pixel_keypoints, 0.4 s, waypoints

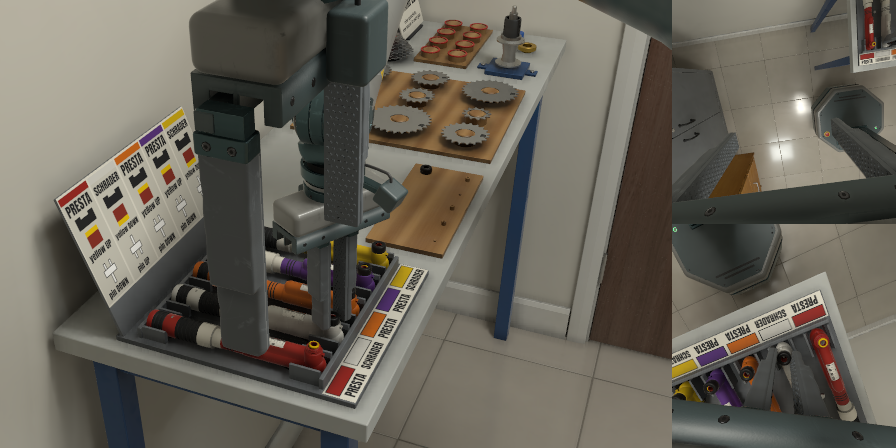R -5 105 1034, -1 85 52, -80 31 -51, 19. L -22 21 515, 0 85 53, 38 -49 79, 128. Base. Camera 1542, 1 -85 -53

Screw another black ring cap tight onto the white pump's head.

R495502500513617504476642497 L459267500509466500405662500 B500500500
